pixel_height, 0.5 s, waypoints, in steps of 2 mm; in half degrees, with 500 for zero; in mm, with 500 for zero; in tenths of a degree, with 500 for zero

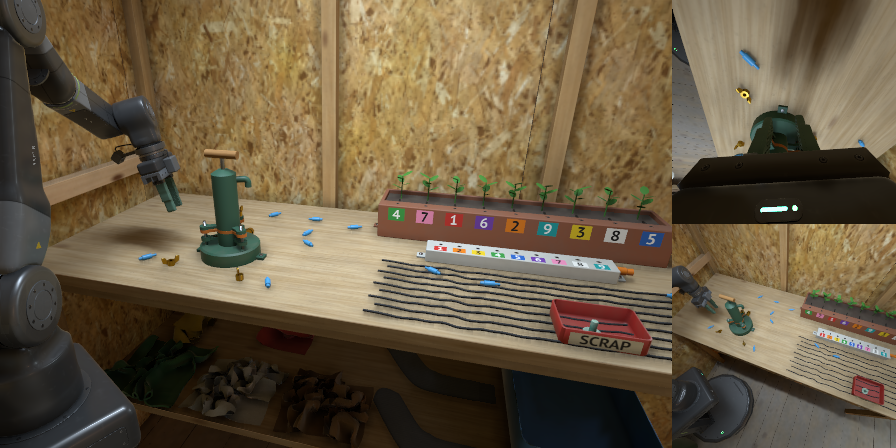R -402 358 1000, 26 97 -2, -1 2 100, 32. Base. Camera 1341, 0 38 93, 100 0 0

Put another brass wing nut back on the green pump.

R162245455504483484500 B500500500
